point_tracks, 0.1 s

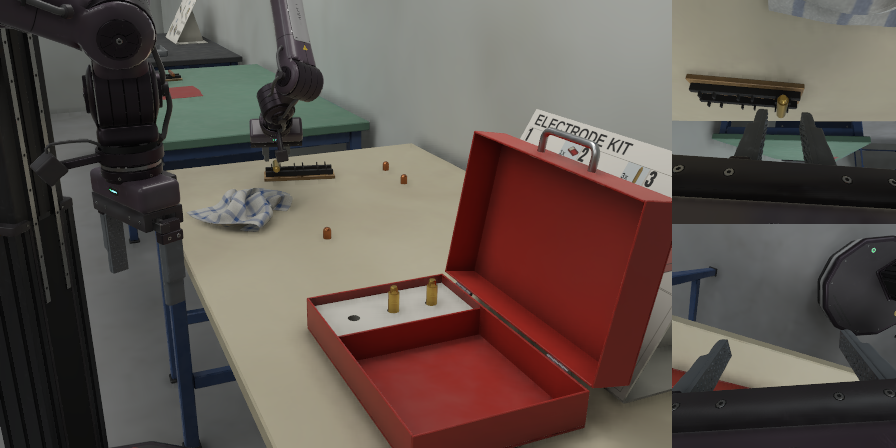R -216 59 814, 1 93 35, -70 -24 67, 110. L -136 -156 1638, -7 42 91, -99 5 -10, 32. Base. Camera 1333, -1 -94 -35
0: (131.9, 173.2, 0.771)
1: (176.0, 292.9, 0.770)
2: (115.3, 259.2, 0.857)
10: (274.8, 126.0, 1.530)
11: (263.5, 154.9, 1.636)
12: (286.4, 154.0, 1.641)
base: (0.000, 0.000, 0.000)

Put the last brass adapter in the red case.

0: (131.8, 173.1, 0.771)
1: (175.9, 292.8, 0.770)
2: (115.2, 259.2, 0.857)
10: (274.7, 127.8, 1.537)
11: (263.5, 156.5, 1.643)
12: (286.3, 155.6, 1.648)
